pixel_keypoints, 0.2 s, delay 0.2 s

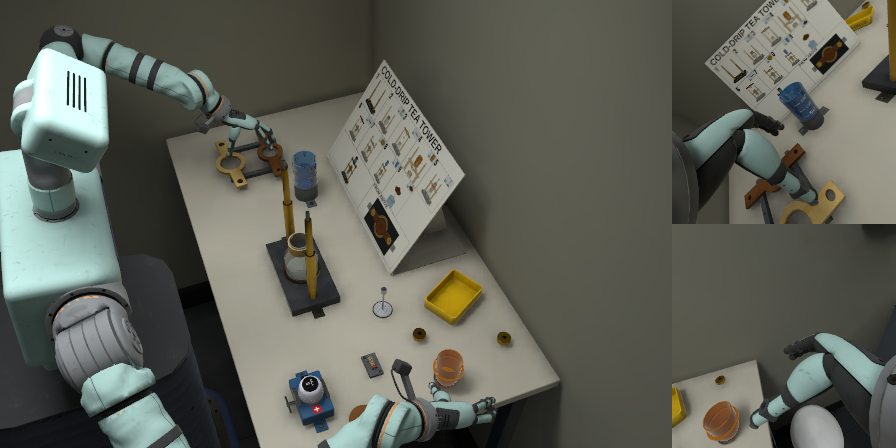R 211 288 1177, 26 -12 96, 94 24 -23, 81, tips 13 -10 103, 18 89 104, 3 90 105. L -205 -178 1674, 8 74 66, -97 21 -12, 81, tips 12 11 103, 18 -89 104, 3 -89 105. Base. Camera 2012, -1 -67 -75

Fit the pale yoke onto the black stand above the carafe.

R616795500t500500500i500500500 L392325535378383542418383533t500500500i500500500m500500500 B500500500
